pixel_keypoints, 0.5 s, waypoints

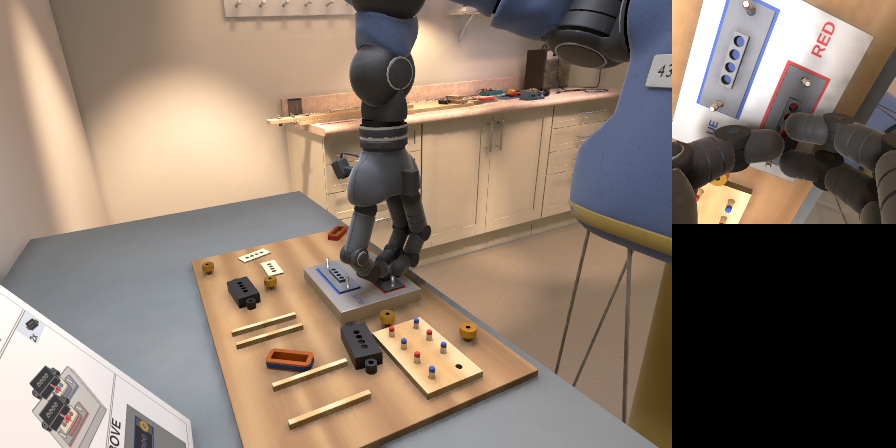R 70 68 590, 6 93 36, 72 -29 63, 0, tips 0 -12 159, 15 10 160, -15 8 159. Camera 319, -6 -93 -36

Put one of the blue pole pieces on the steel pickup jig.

R547449500542576495555565504t500495500i500504500m500506501
